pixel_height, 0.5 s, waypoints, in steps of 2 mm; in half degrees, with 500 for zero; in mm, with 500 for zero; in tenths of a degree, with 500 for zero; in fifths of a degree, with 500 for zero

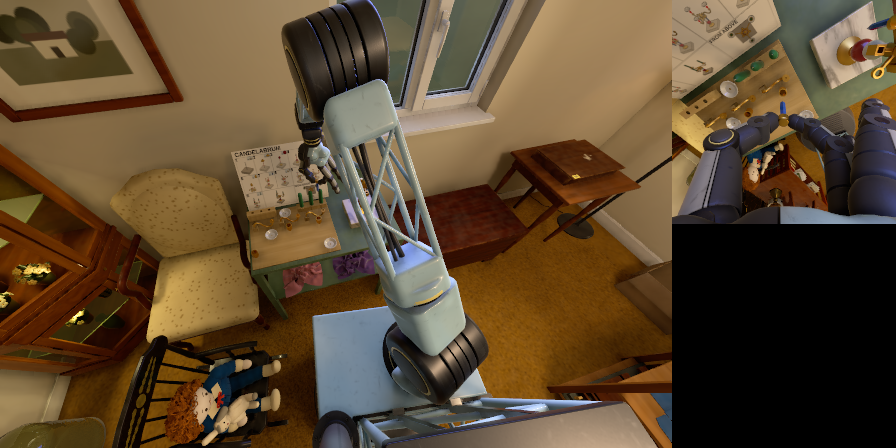R -79 689 715, 2 100 -2, 95 -3 -31, 9, tips 0 -18 175, 30 107 171, 0 14 177, -30 99 175. Base. Head -7 54. Camera 1740, 0 81 58, 100 0 0

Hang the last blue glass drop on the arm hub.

R358175536499527500491t500515494i500500500m500476488r500500500 B500500500
